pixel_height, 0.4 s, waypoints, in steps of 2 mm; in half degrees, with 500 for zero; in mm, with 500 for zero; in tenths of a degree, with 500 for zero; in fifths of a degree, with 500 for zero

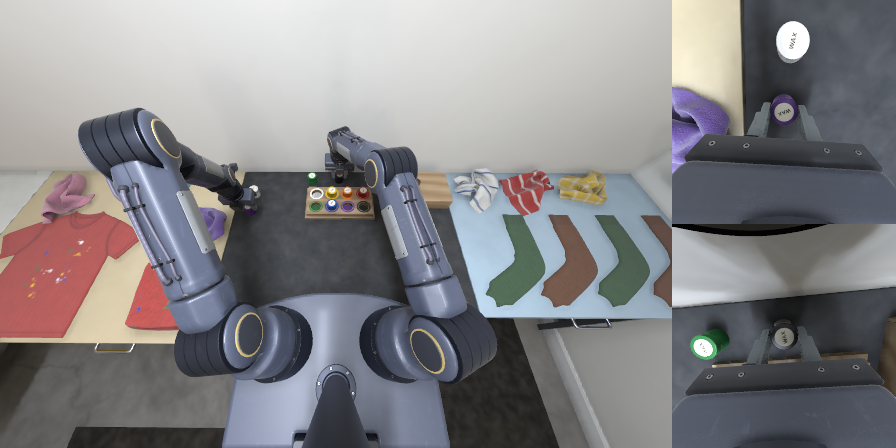R 15 714 646, 0 98 21, 100 0 -1, 37. L -336 714 483, 0 98 21, 100 0 -1, 37. Base. Head 0 60. Camera 1552, 0 87 50, 100 0 0

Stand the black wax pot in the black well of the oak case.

R339172425500500500496 L247206419500500500496 B500500500
